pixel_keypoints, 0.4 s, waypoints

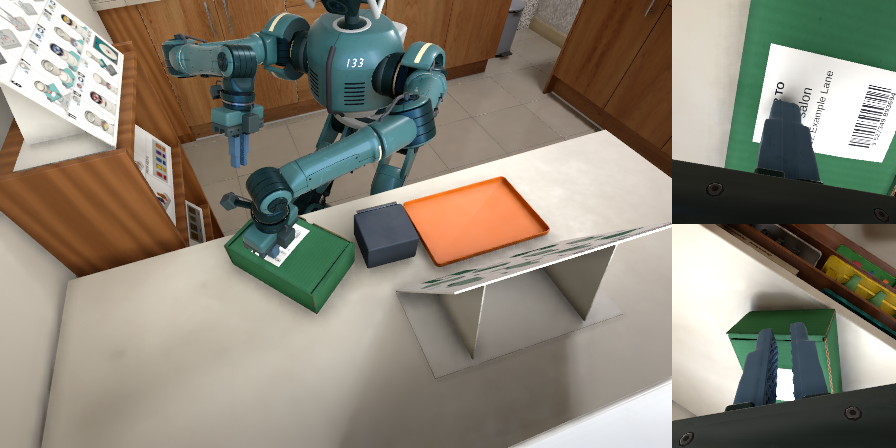R -220 -143 817, -13 85 51, 50 -39 77, 12. L -133 58 765, -11 54 83, 54 -67 51, 0. Base. Camera 717, -4 -63 -78

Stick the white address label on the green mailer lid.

R397324491393405499404400498 L436497507441537506435547506
